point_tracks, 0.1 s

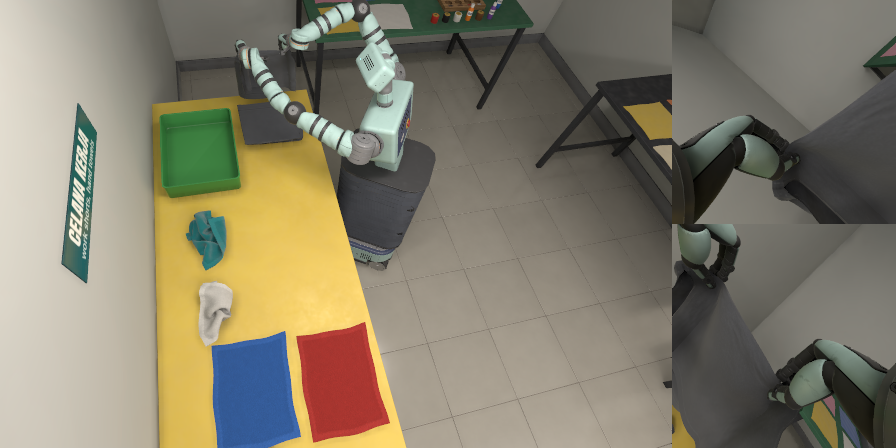R -246 -793 1815, -22 28 93, -49 -86 14, 0, tips 12 27 105, 18 40 105, 3 39 106. L -427 -763 1780, -32 3 95, 38 92 10, 0, tips 20 -37 102, 18 -50 106, 4 -44 105. Base. Camera 1532, 9 -49 -87
0: (283.9, 30.4, 1.703)
1: (282.2, 51.4, 1.814)
2: (280.1, 47.8, 1.817)
3: (0.012, 0.027, 0.105)
4: (0.018, 0.040, 0.105)
5: (0.003, 0.039, 0.106)
10: (242.5, 40.2, 1.666)
11: (240.6, 54.9, 1.781)
12: (238.8, 50.6, 1.779)
13: (0.020, -0.037, 0.102)
14: (0.018, -0.050, 0.106)
15: (0.004, -0.044, 0.105)
base: (0.000, 0.000, 0.000)

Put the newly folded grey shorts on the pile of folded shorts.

0: (284.2, 30.6, 1.703)
1: (282.6, 51.6, 1.814)
2: (280.5, 48.0, 1.817)
3: (0.020, 0.071, 0.077)
4: (0.013, 0.013, 0.086)
5: (0.006, 0.023, 0.095)
10: (242.2, 40.3, 1.665)
11: (240.2, 55.0, 1.779)
12: (238.4, 50.7, 1.777)
13: (0.019, -0.070, 0.079)
14: (0.015, -0.018, 0.088)
15: (0.004, -0.031, 0.097)
